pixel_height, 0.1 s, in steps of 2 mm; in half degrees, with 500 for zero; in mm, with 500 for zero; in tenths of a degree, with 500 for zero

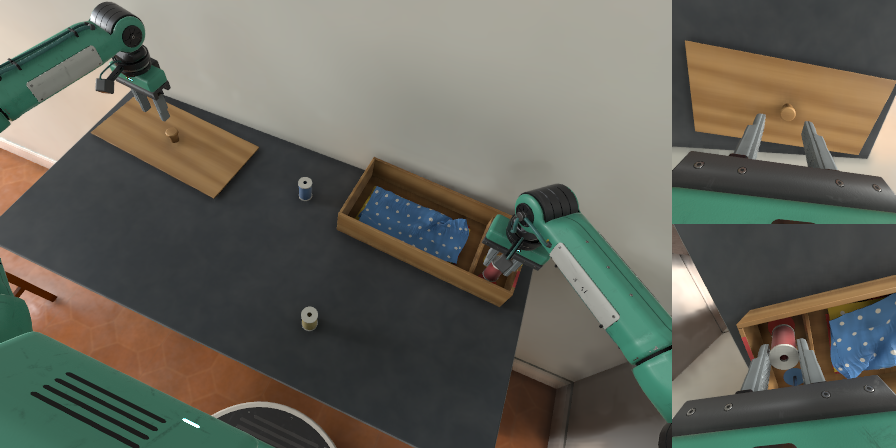R 369 767 378, 1 100 0, -86 1 51, 32. L -381 714 726, 1 100 1, -87 0 49, 46. Base. Camera 1706, 4 85 52, 100 -5 0

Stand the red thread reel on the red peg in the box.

R492271453499500502494 L155109495500500500500 B500500500
